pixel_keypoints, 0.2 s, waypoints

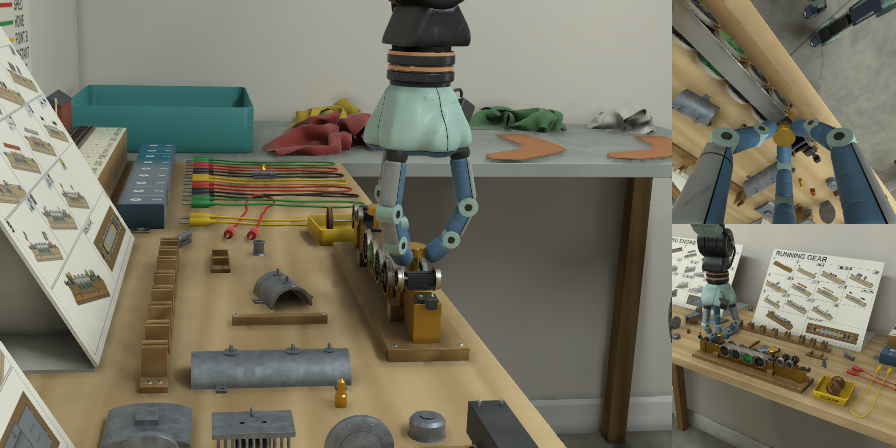R 71 20 885, -3 97 23, 46 22 -86, 19, tips 0 -18 146, 16 8 146, -15 9 146. Base. Camera 304, 3 -97 -23

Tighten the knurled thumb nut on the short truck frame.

R581337500574526494576536506t500511495i485493492m514491492 B500500500
